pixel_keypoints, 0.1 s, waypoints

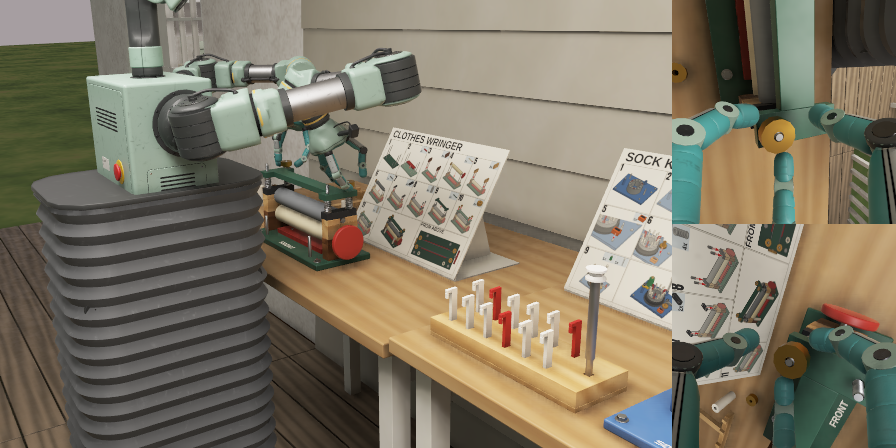R 32 -101 1665, 47 80 37, -83 54 -11, 47, tips 0 -31 147, 27 16 147, -27 16 147. L -132 -167 1908, -16 98 -12, -45 -18 -87, 47, tips 0 31 147, 27 -16 147, -27 -16 147. Base. Camera 566, -3 -96 -28

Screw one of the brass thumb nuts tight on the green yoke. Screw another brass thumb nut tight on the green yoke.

R494360501526423501498442498t500500500i500500500m499500500 L454335492443401502454405499t500500500i501499500m500500500 B500499501
